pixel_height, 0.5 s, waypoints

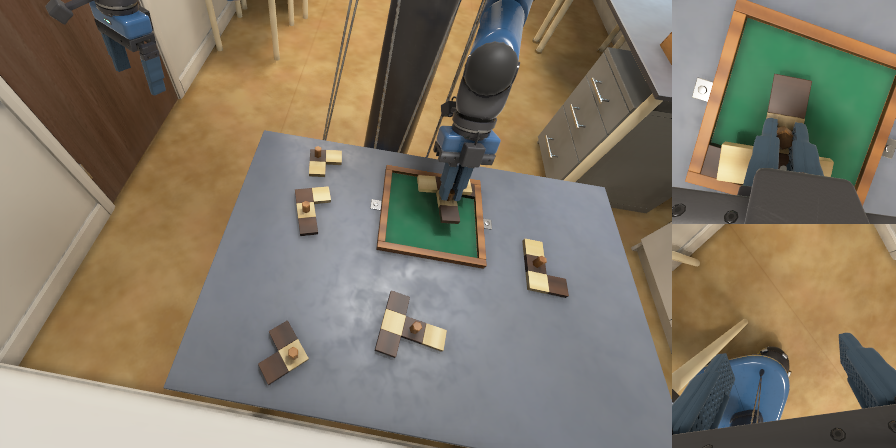R -364 449 601, -11 99 -9, -81 -4 59, 94. L 256 515 391, -1 93 -36, -100 0 3, 14. Base. Camera 580, 5 86 51, 100 -6 0

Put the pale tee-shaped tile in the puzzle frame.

R138074131500500500500 L437185049500515500486 B500500500
